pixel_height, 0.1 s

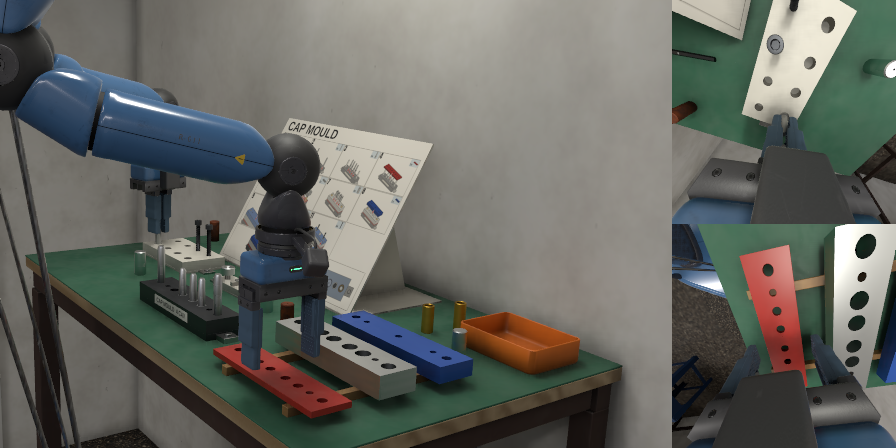R -50 365 976, 0 100 0, 81 0 59, 74. L -324 359 1602, 0 100 0, -67 0 -75, 9. Base. Camera 415, 1 21 98, 100 -4 0

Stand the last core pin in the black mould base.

R280350050 L157219067500500500491 B500500500
